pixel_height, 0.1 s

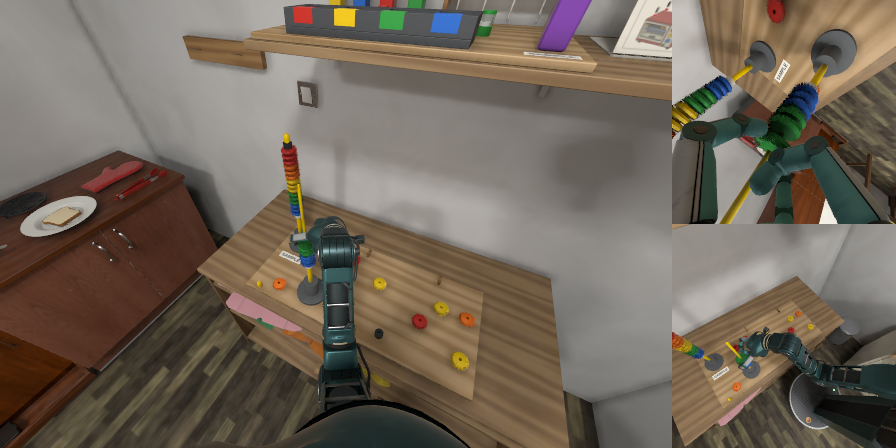R -72 542 467, -45 78 44, -45 22 -86, 48, tips 0 -29 141, -19 -11 99, -40 23 153. Base. Head 23 45. Camera 831, 0 70 71, 100 0 0

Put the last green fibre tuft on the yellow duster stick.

R310245280500503500485t500504499i500500500m506496500 B500500500
